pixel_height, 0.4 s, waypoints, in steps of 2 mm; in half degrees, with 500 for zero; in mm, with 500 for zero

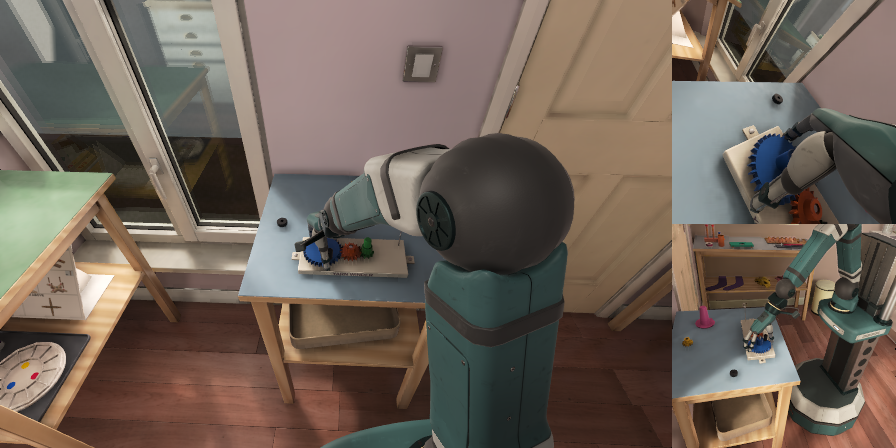R -39 599 527, 0 100 0, -35 0 94, 93, tips 17 -8 124, 19 97 127, 7 103 126. Camera 1436, 0 70 71, 100 0 0

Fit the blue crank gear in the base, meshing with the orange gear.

R318239433500501499503t498496498i503509497m497503499
